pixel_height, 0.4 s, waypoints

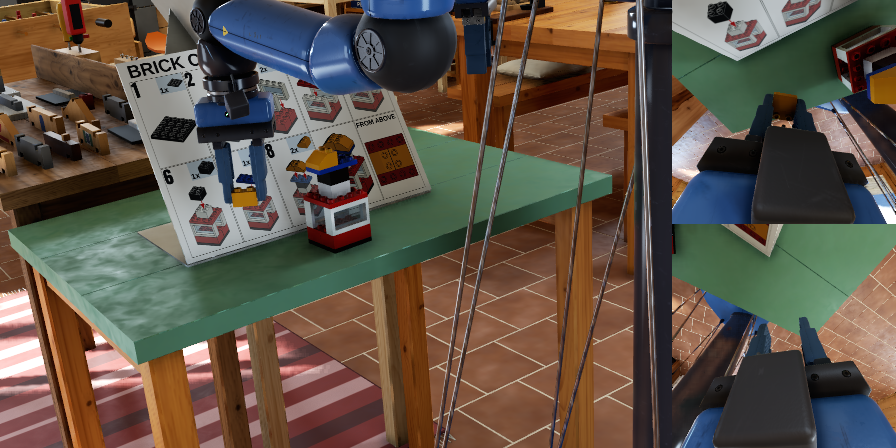R 189 261 1391, 0 100 0, 28 0 96, 43. L -154 352 1150, -1 100 0, 100 1 -2, 31. Base. Camera 460, -3 34 94, 99 10 0

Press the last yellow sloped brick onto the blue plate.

R478061199 L291133168500556499469 B500500500
